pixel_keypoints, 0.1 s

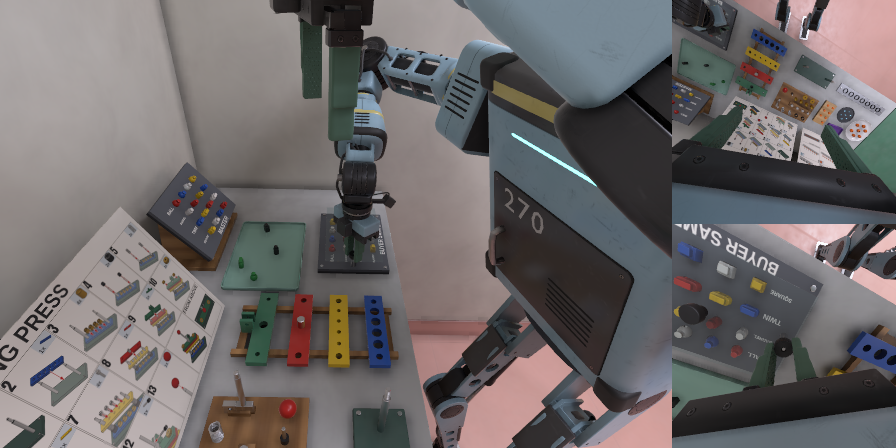R 43 73 893, -3 82 58, 61 47 -64, 23. L -11 -117 351, -3 81 58, 25 57 -78, 110. Base. Camera 632, 2 -81 -58

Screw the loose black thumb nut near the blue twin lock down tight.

R520482501517539495518546508 L490113500 B500500500
